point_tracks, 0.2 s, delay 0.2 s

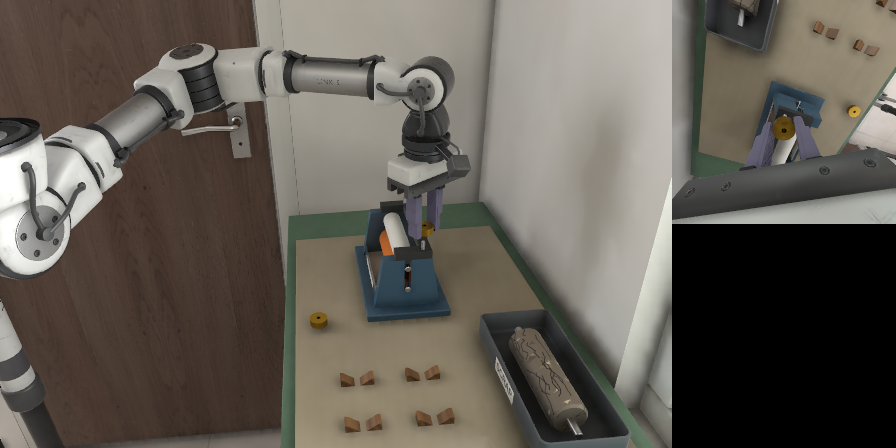R 139 3 842, 6 87 48, -81 33 -49, 28. Base. Camera 583, -5 -88 -48
0: (424.6, 153.8, 0.784)
1: (434.1, 220.0, 0.854)
2: (411.9, 230.1, 0.830)
base: (0.000, 0.000, 0.000)

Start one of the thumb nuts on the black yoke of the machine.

0: (423.6, 160.6, 0.789)
1: (430.9, 227.0, 0.856)
2: (413.4, 235.0, 0.838)
